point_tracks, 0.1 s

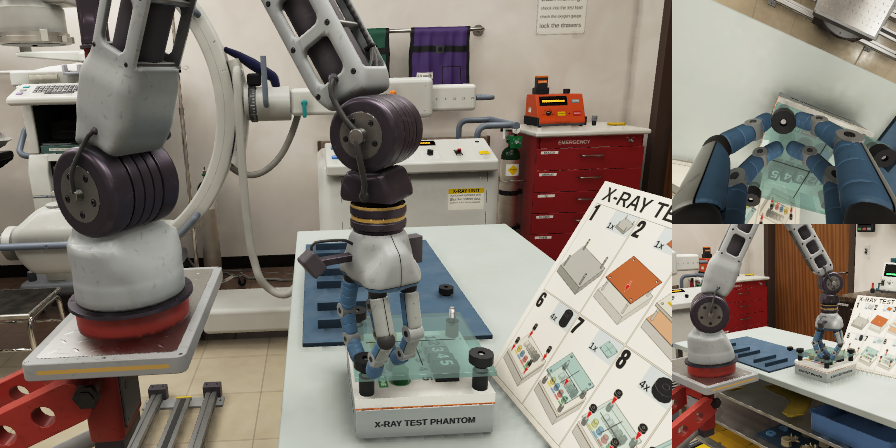R 50 148 621, 3 97 26, -42 -22 88, 21, tips 18 -19 147, 18 19 147, -18 10 145, -18 -9 145. Base. Camera 405, -3 -96 -26
0: (377.6, 252.9, 0.589)
1: (387.8, 360.7, 0.602)
2: (369.9, 345.1, 0.639)
3: (0.018, -0.019, 0.147)
4: (0.018, 0.019, 0.147)
5: (-0.018, 0.010, 0.145)
6: (-0.018, -0.009, 0.145)
base: (0.000, 0.000, 0.000)

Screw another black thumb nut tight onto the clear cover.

0: (379.5, 255.4, 0.581)
1: (380.6, 362.1, 0.600)
2: (380.0, 351.1, 0.624)
3: (0.018, 0.010, 0.133)
4: (0.018, -0.019, 0.126)
5: (-0.018, -0.019, 0.127)
6: (-0.018, 0.020, 0.126)
